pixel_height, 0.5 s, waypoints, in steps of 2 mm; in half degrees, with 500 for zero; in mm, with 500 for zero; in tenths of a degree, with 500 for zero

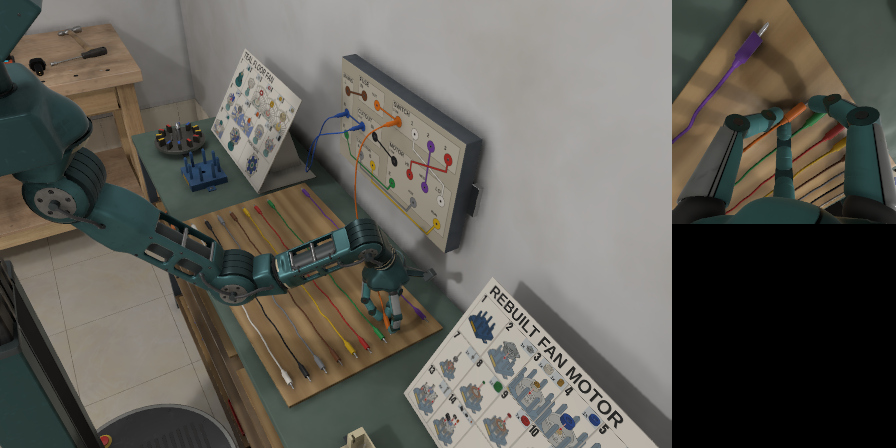R 123 889 771, 5 99 -16, -68 -8 -73, 25, tips 0 -10 153, 36 21 152, -9 5 153. Base. Camera 1766, 1 63 77, 100 -2 0

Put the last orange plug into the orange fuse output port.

R383315438495500498491t500506499i496498500m505497500 B500500500
